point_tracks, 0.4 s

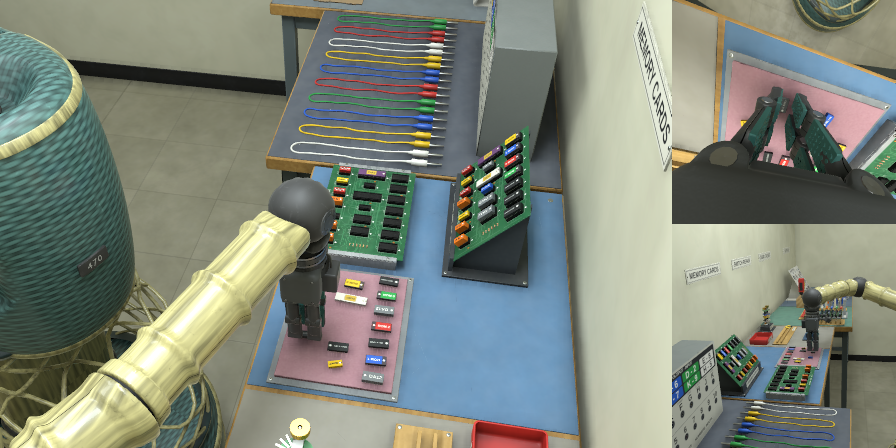R -45 149 1091, 0 72 69, 16 -68 71, 16. Camera 911, 0 -72 -69
0: (303.3, 267.8, 1.008)
1: (303.2, 330.8, 1.078)
2: (307.7, 312.3, 1.104)

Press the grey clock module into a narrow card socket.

0: (303.6, 274.5, 1.017)
1: (303.5, 336.6, 1.087)
2: (308.0, 318.1, 1.113)
